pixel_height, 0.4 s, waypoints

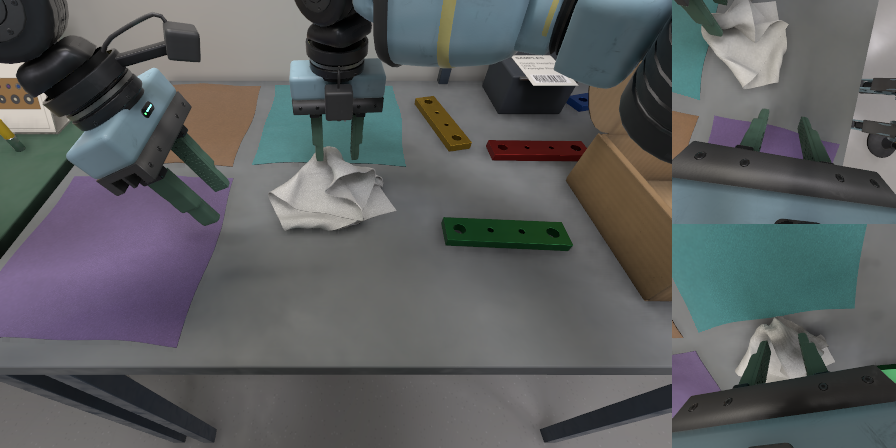R 2 298 391, 0 100 1, 100 0 5, 40. L -139 259 258, 42 91 1, 1 1 -100, 42. Base. Head 0 50. Camera 347, 0 77 64, 100 0 0

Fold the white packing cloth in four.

R348128086502470502500 L210196088 B500500500
